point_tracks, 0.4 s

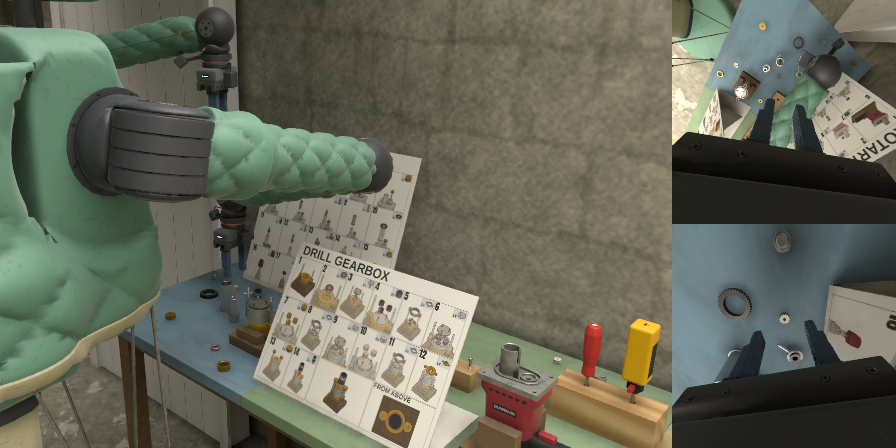R -269 120 1840, -1 95 31, 53 -26 81, 52. L -273 -242 1610, -1 95 32, 31 -30 90, 25. Base. Camera 762, 1 -95 -32
0: (232.6, 225.3, 1.802)
1: (225.3, 272.3, 1.811)
2: (242.8, 263.9, 1.869)
10: (215.7, 66.7, 1.572)
11: (222.1, 117.6, 1.630)
12: (213.3, 120.7, 1.590)
base: (0.000, 0.000, 0.000)

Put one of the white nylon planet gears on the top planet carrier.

0: (233.2, 241.1, 1.817)
1: (228.5, 286.3, 1.833)
2: (240.9, 280.0, 1.875)
10: (215.7, 66.8, 1.573)
11: (222.2, 117.7, 1.631)
12: (213.3, 120.8, 1.591)
